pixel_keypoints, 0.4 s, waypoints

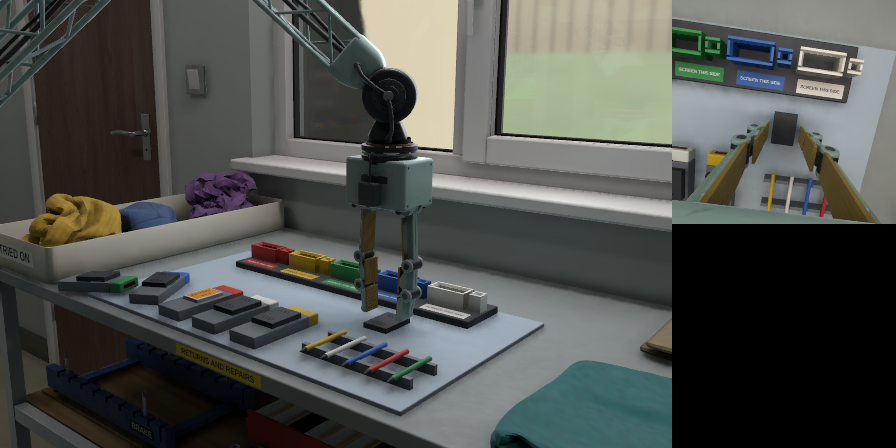R 85 128 1197, 0 98 22, 76 14 -63, 60. Base. Camera 439, 0 -98 -22

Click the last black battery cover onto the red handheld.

R552522504532618503569634504 B500500500
